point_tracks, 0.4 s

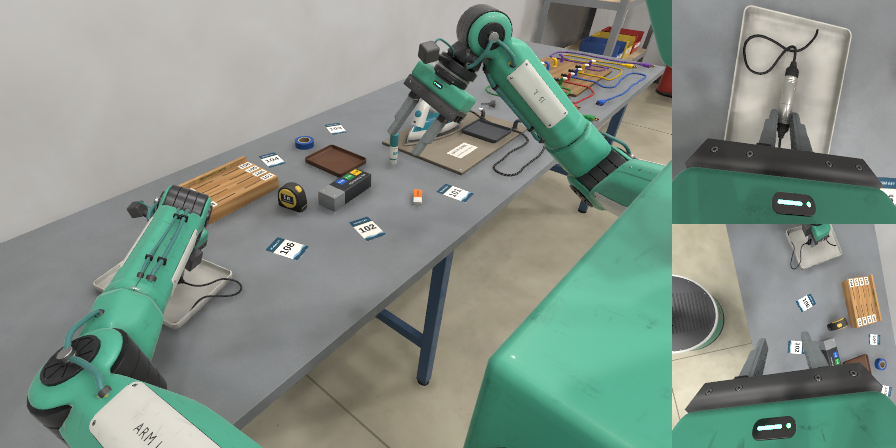R 126 -153 808, -51 73 46, -64 -68 35, 50. L -329 105 915, -34 62 70, 48 -53 70, 18. Base. Camera 663, -2 -80 -59
0: (447.5, 78.9, 0.753)
1: (419.4, 149.6, 0.796)
2: (392.0, 125.7, 0.821)
10: (178.8, 239.4, 0.831)
11: (179.6, 269.0, 0.929)
12: (165.8, 280.4, 0.902)
base: (0.000, 0.000, 0.000)

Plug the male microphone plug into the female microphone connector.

0: (447.5, 78.8, 0.753)
1: (419.4, 149.5, 0.796)
2: (392.0, 125.6, 0.820)
10: (181.7, 248.6, 0.843)
11: (179.0, 279.5, 0.935)
12: (171.9, 285.5, 0.921)
